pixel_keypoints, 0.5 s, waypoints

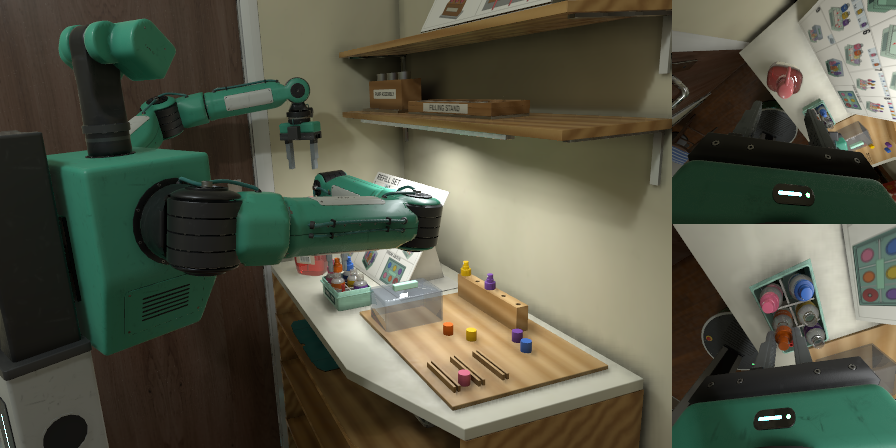R 4 107 1390, 7 97 24, 99 -9 9, 24. L -94 -170 1566, 7 97 25, 90 5 -44, 64. Base. Camera 1347, -6 -97 -25

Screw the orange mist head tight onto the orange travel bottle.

R497501503497569504505568502 L463348500479410500454410500 B500500500
